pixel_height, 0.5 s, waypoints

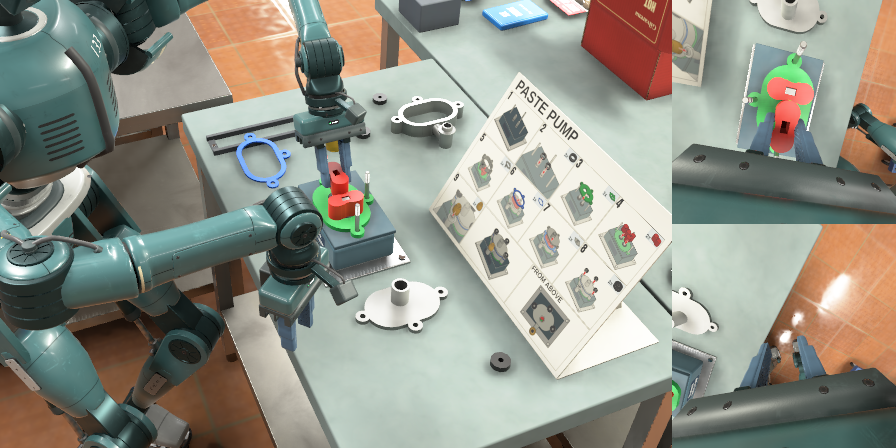R -52 900 767, 0 100 0, -45 0 -89, 37. L 2 924 1130, 12 95 -29, -93 0 -37, 27. Base. Camera 1044, 0 68 74, 100 0 0

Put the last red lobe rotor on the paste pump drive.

R296329143 L336186096500500500473 B500500500
